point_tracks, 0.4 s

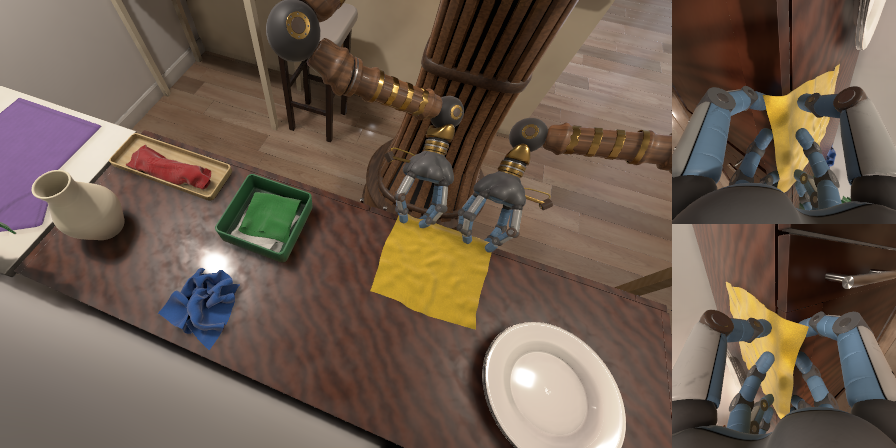R 210 -13 853, -25 95 18, 80 10 60, 50, tips 0 -36 177, 36 1 176, 0 34 176, -34 0 176. L 371 41 826, -35 92 19, 47 35 -81, 57, tips 0 38 179, 39 0 178, 0 -38 179, -39 0 179. Base. Camera 745, 2 -47 -88
0: (426.1, 174.7, 0.831)
1: (403.9, 216.7, 0.832)
2: (420.8, 219.5, 0.873)
3: (0.000, -0.036, 0.177)
4: (0.036, 0.001, 0.176)
5: (0.000, 0.034, 0.176)
6: (-0.034, 0.000, 0.176)
10: (497.2, 196.0, 0.804)
11: (489.2, 244.6, 0.795)
12: (464.8, 233.2, 0.858)
13: (0.000, 0.038, 0.179)
14: (0.039, 0.000, 0.178)
15: (0.000, -0.038, 0.179)
16: (-0.039, 0.000, 0.179)
base: (0.000, 0.000, 0.000)

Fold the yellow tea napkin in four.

0: (425.0, 172.4, 0.828)
1: (403.7, 214.7, 0.831)
2: (418.9, 217.3, 0.869)
3: (0.000, -0.032, 0.175)
4: (0.030, 0.000, 0.174)
5: (0.000, 0.028, 0.175)
6: (-0.029, 0.000, 0.175)
10: (500.1, 194.8, 0.800)
11: (489.9, 242.7, 0.797)
12: (469.4, 233.2, 0.849)
13: (0.000, 0.031, 0.179)
14: (0.033, 0.000, 0.178)
15: (0.000, -0.031, 0.178)
16: (-0.032, 0.000, 0.179)
